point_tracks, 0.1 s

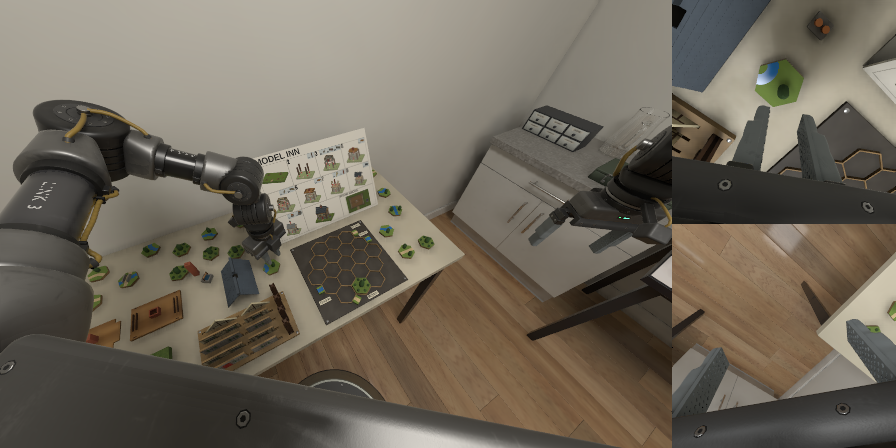R 484 40 471, 0 64 77, -99 -12 10, 110. L -195 99 687, 0 64 77, 55 -64 54, 27. Base. Head 9 50. Camera 664, 0 -64 -77
0: (621.6, 201.0, 0.379)
1: (599.8, 246.0, 0.464)
2: (532.3, 238.1, 0.477)
10: (261.6, 231.2, 0.595)
11: (276.8, 249.9, 0.699)
12: (265.8, 261.0, 0.674)
base: (0.000, 0.000, 0.000)
head: (0.156, 0.874)

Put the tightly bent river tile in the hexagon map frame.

0: (622.2, 200.4, 0.378)
1: (600.2, 245.5, 0.463)
2: (532.6, 237.6, 0.476)
10: (257.6, 230.8, 0.598)
11: (272.7, 249.1, 0.704)
12: (262.8, 260.7, 0.677)
head: (0.153, 0.874)
